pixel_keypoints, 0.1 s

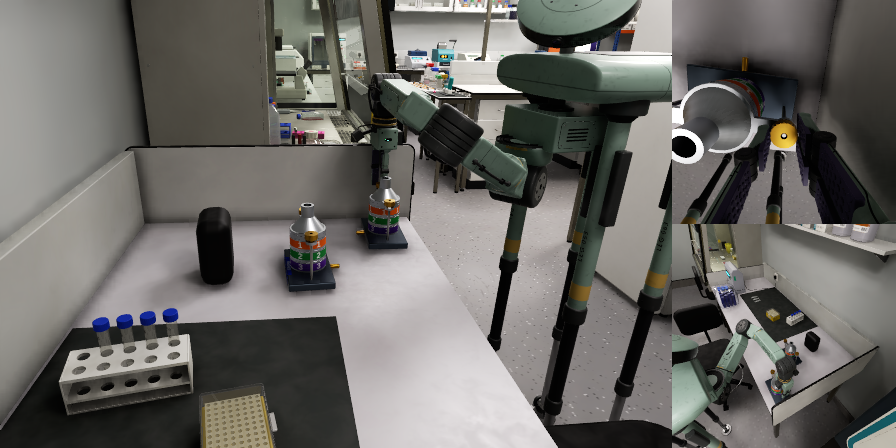R 124 -119 1296, -1 93 38, -19 -37 91, 25. Base. Camera 1312, 1 -93 -38

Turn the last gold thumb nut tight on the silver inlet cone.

R546368500544436504544431496 B500500500
